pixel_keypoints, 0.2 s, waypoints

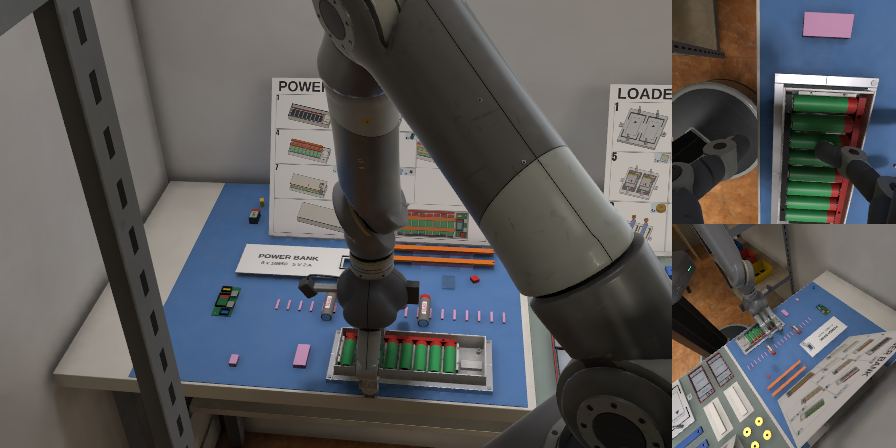R 56 204 1140, 4 83 56, 15 -56 82, 65, tips 0 -47 174, 30 124 158, 0 41 172, -30 125 157. Base. Camera 860, -5 -82 -57

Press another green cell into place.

R535622508533751499541687507t500500500i500501499m500509508r500500501
